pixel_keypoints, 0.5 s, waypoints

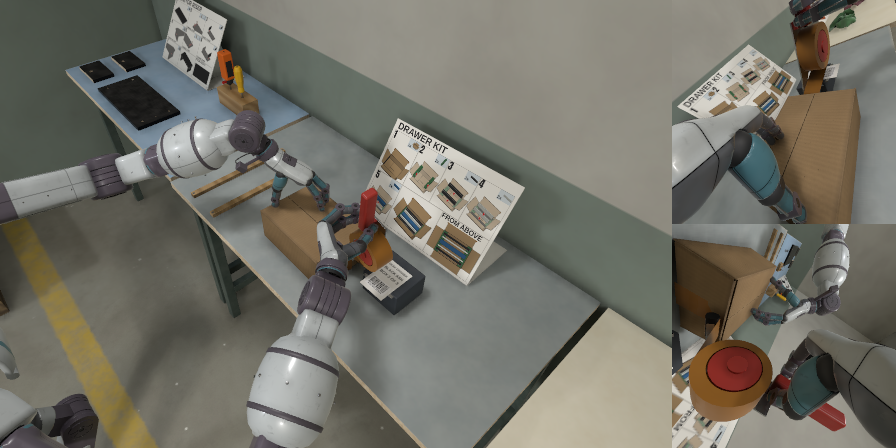R 66 -7 1056, 75 -47 47, -66 -57 49, 14, tips 33 38 153, 28 74 154, 5 72 152. L -105 -59 1308, 3 70 71, -100 -5 9, 112, tips 21 8 153, 30 -124 154, 6 -124 154. Base. Camera 1009, 0 -70 -71

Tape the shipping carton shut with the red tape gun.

R491534497534499501528491494t501535486i501480492m501490495 L458421507441469506484472507t501498500i500500500m499498500 B500500500
